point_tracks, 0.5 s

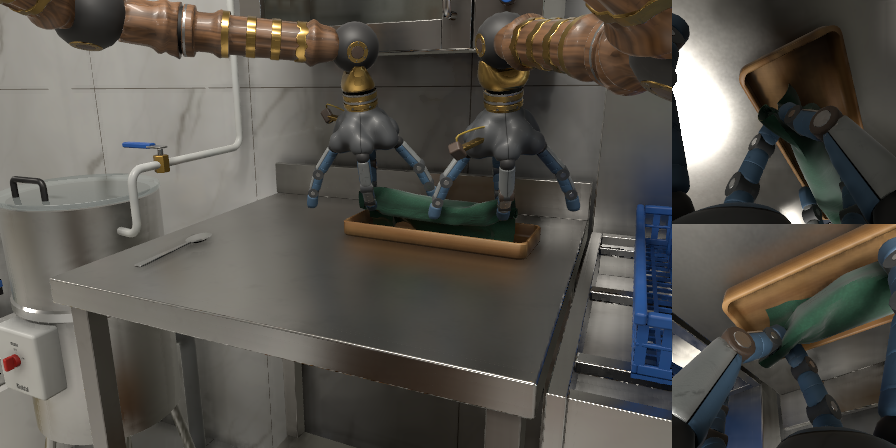R 288 -29 982, 13 87 48, 13 -50 86, 0, tips 0 -9 180, 115 0 177, 0 10 180, -115 0 177. L 68 -50 1084, 13 87 48, 13 -50 86, 0, tips 0 6 180, 116 0 177, 0 -13 180, -116 0 177. Camera 321, -3 -96 -27
0: (501.9, 141.5, 0.924)
1: (502.1, 209.2, 0.973)
2: (500.7, 203.7, 0.990)
3: (0.000, -0.009, 0.180)
4: (0.115, 0.000, 0.177)
5: (0.000, 0.010, 0.180)
6: (-0.115, 0.000, 0.177)
10: (363.9, 137.7, 1.026)
11: (371.0, 194.3, 1.093)
12: (370.2, 199.1, 1.076)
13: (0.000, 0.006, 0.180)
14: (0.116, 0.000, 0.177)
15: (0.000, -0.013, 0.180)
16: (-0.116, 0.000, 0.177)

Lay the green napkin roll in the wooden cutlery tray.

0: (497.3, 148.7, 0.927)
1: (499.2, 215.6, 0.976)
2: (498.8, 210.0, 0.993)
3: (0.000, 0.016, 0.163)
4: (0.116, 0.000, 0.177)
5: (0.000, -0.025, 0.154)
6: (-0.116, 0.000, 0.177)
10: (365.0, 142.6, 1.048)
11: (374.1, 197.5, 1.114)
12: (372.5, 202.3, 1.098)
13: (0.000, -0.018, 0.163)
15: (0.000, 0.022, 0.155)
